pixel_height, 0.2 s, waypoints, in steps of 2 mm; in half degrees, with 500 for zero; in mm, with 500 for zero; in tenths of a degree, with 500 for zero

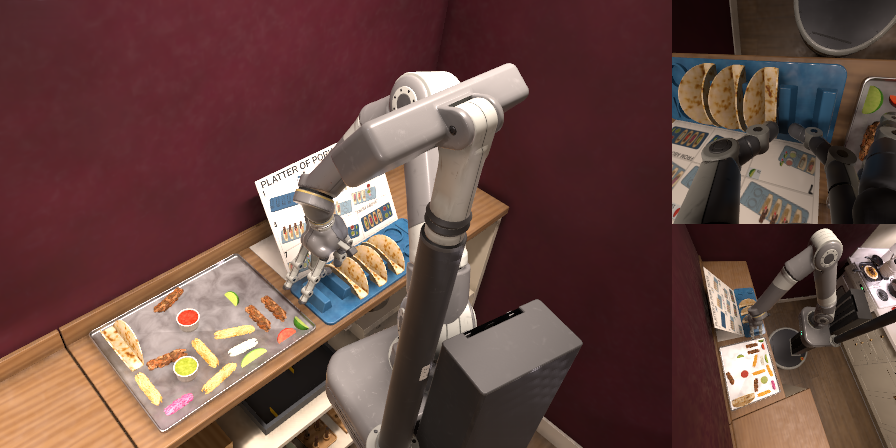R 50 1097 1072, 18 97 16, -72 24 -66, 13, tips 0 -19 176, 30 123 159, 0 17 178, -30 123 159. Base. Camera 2083, 4 67 75, 100 -5 0

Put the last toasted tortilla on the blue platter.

R312267495495500505499t500501500i500503498m500500500r500502498 B500500500
